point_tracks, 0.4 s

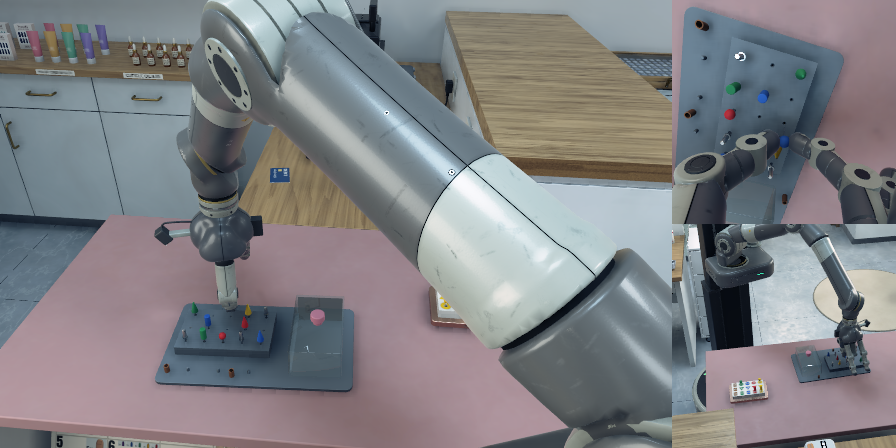R -185 121 947, -2 84 55, -18 -54 82, 7, tips 0 -16 176, 30 114 166, 0 14 178, -30 112 168. Base. Camera 697, 1 -84 -55
0: (221.9, 236.1, 0.881)
1: (228.8, 297.9, 0.935)
2: (228.4, 287.8, 0.958)
3: (0.000, -0.016, 0.176)
4: (0.030, 0.114, 0.166)
5: (0.000, 0.014, 0.178)
6: (-0.030, 0.112, 0.168)
base: (0.000, 0.000, 0.000)

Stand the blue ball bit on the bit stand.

0: (263.1, 214.9, 0.863)
1: (267.6, 277.9, 0.920)
2: (266.6, 270.7, 0.937)
3: (0.000, -0.009, 0.173)
4: (0.030, 0.101, 0.174)
5: (0.000, 0.002, 0.173)
6: (-0.030, 0.109, 0.170)
